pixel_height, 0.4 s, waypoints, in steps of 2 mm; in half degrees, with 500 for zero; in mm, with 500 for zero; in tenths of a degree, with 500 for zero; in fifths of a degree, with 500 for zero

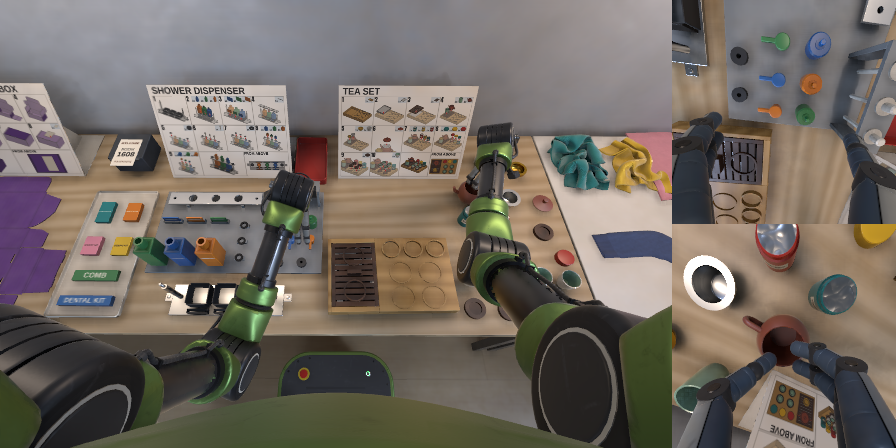R 445 794 573, 0 100 -1, -83 0 -56, 15, tips 0 -17 145, 12 15 146, -12 16 146. L -91 752 424, 0 100 0, -2 0 100, 126, tips 0 75 145, 12 -74 146, -12 -74 146. Base. Head 0 62. Camera 1694, 0 88 47, 100 0 0

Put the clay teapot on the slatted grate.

R477180450500500500528t500483500i500517500m500517500 L303215471501501499500t500501500i500500500m500500500 B500500500 E496497
